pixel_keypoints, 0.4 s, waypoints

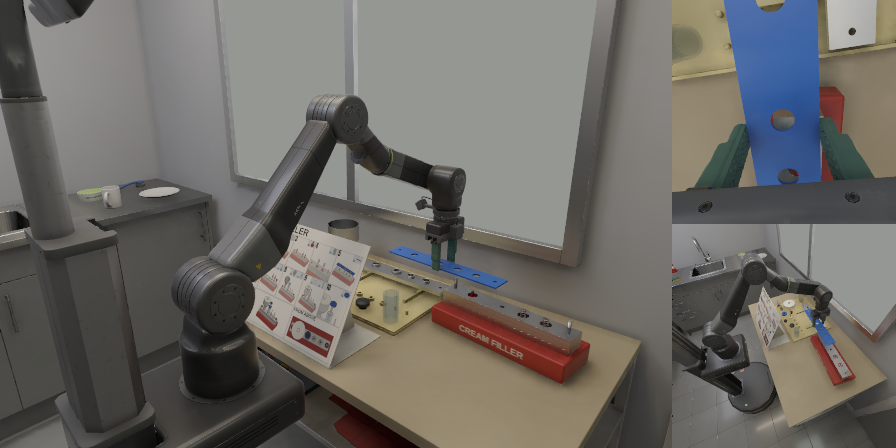R 290 103 1252, 2 95 31, 74 -23 64, 57. Base. Camera 665, -2 -95 -32

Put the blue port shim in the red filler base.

R645504439634577442649565438 B500500500
